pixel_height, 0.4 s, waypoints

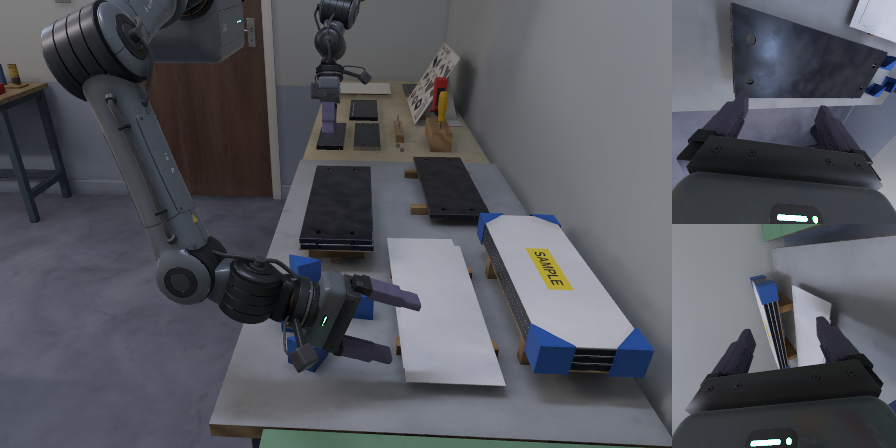R 84 445 541, 93 35 7, -35 94 -3, 86. L -15 361 1187, -1 93 -38, -4 -38 -93, 94. Base. Camera 554, 0 46 89, 100 0 0

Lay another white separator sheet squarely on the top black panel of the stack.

R398356061501503499500 L328130193 B500500500
